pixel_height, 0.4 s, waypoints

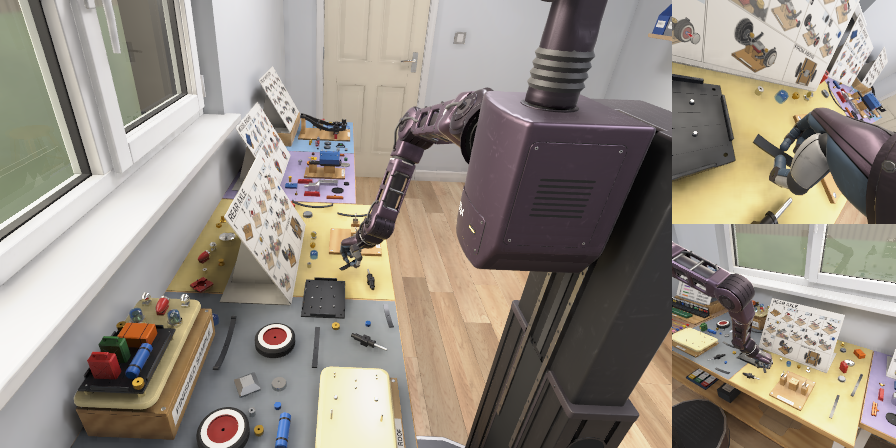R 62 703 969, 0 100 -1, -61 1 79, 3, tips 15 26 90, 16 46 92, 6 37 58, -8 34 51, -18 33 47. Base. Camera 734, 2 50 86, 100 -3 0

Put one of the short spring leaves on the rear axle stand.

R349260042500500500498t500501499i500498499m500500500r500500500l501500500 B500500500
